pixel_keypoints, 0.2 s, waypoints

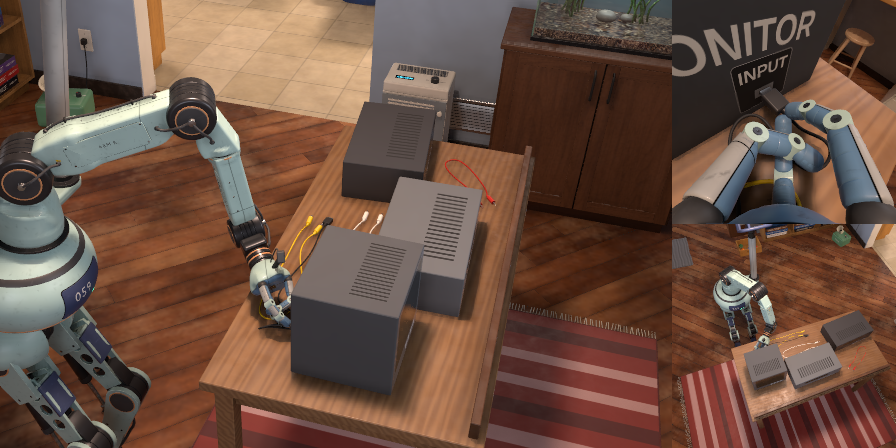R -106 214 1865, 41 81 -42, -91 41 -10, 14, tips 0 28 100, 10 4 145, -5 2 142. Base. Camera 1307, 3 -81 -58

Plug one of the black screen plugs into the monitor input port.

R434576499458640499451646499t500500502i489496494m512495492 B500500500
